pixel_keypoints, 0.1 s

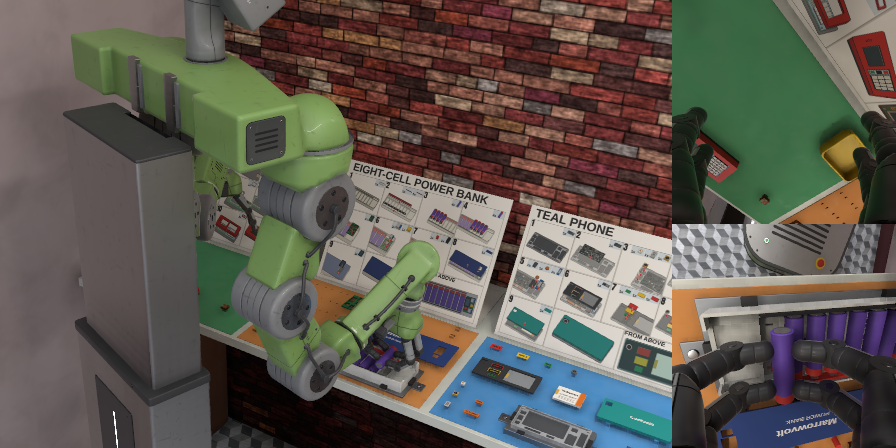R 102 275 1685, -21 81 54, -83 -44 34, 12, tips 18 -14 130, 18 14 130, -18 14 130, -18 -14 130. L -277 6 2026, -4 90 44, 96 -10 27, 126, tips 18 74 147, 18 -74 147, -18 -74 147, -18 74 147. Base. Camera 1029, 4 -89 -45

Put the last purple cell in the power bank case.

R565636497554707498546700496t500504498i500493496m500493496r500507497 L386435500 B500500500
